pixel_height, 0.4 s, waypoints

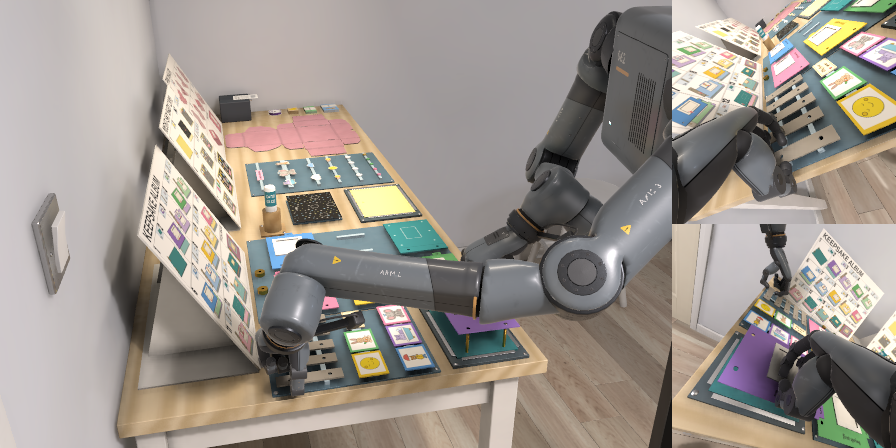R 231 601 962, -5 100 -1, -100 -5 -1, 0, tips 17 36 108, 25 54 110, 6 45 65, -13 42 58. L -91 643 816, 1 100 0, 36 0 -93, 12, tips 17 -26 108, 26 -66 109, 6 -44 75, -13 -40 67. Base. Camera 649, -1 42 91, 100 3 0

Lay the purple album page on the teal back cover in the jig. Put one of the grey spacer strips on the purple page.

R481306040500500498500t505524484i498478482m500500499r500501499 L290380006500500500499t500500500i500500501m500500500r500500500
